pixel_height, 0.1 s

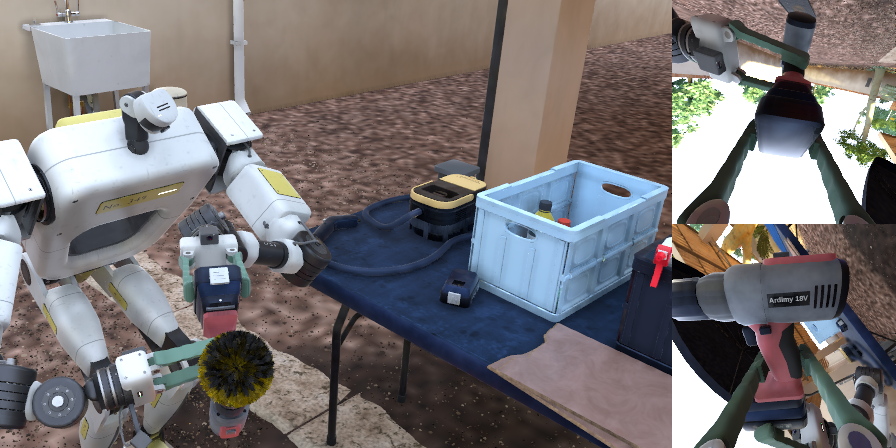R -149 648 947, 91 -13 39, -10 86 50, 43. L -169 564 1006, 25 -3 -97, 97 0 25, 72. Camera 849, 2 40 91, 100 -4 0

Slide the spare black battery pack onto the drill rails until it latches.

R224347207498500499490 L216289283499500500491
